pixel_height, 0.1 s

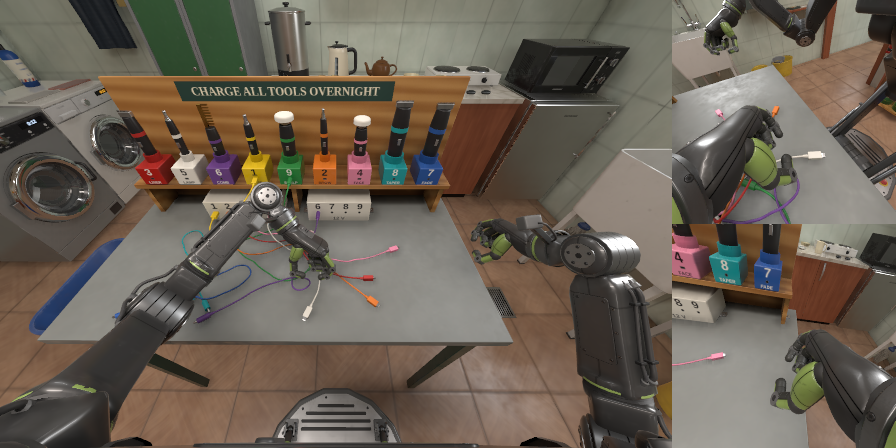R 337 443 345, -43 89 17, 28 -5 96, 17, tips 17 25 107, 17 69 107, 6 44 74, -10 40 66, -21 39 60. L -59 486 280, -1 88 -48, -99 4 9, 17, tips 17 -25 106, 17 -69 108, 7 -44 74, -10 -40 66, -21 -39 59. Base. Head 0 46. Camera 557, 0 72 69, 100 0 0

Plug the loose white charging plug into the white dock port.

R470247114500500500501t500500500i500500500m500500499r500500500l500500499 L313284063500516500501t500500500i500500500m500500500r500500500l500500500 E499500
